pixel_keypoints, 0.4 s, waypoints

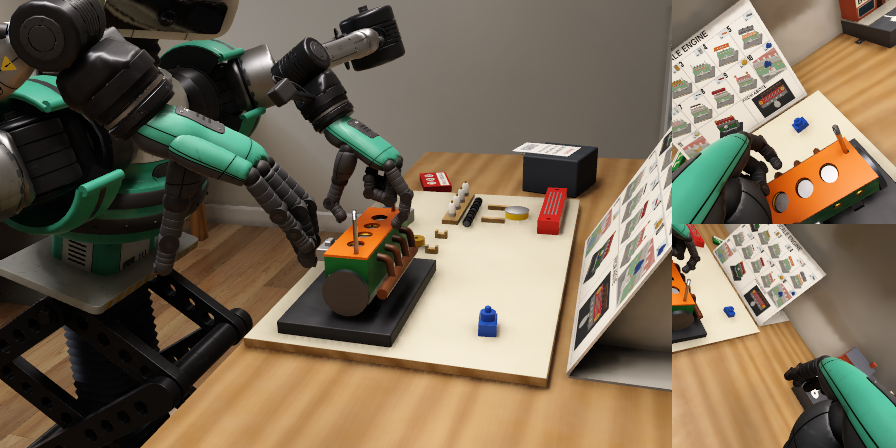R -86 25 627, 6 94 34, 99 -11 13, 96, tips 15 -12 123, 21 106 124, 4 106 125, -13 107 122, -28 104 102. L 42 -4 978, -2 97 25, -94 -10 33, 41, tips 14 -9 116, 15 -86 119, 6 -44 66, -10 -41 57, -22 -42 52. Base. Camera 1256, -6 -94 -34

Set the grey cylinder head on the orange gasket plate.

R382333500t500500500 L533311485506446486554453484t500501502i500500500m500500508r500501506l501502506 B500500500
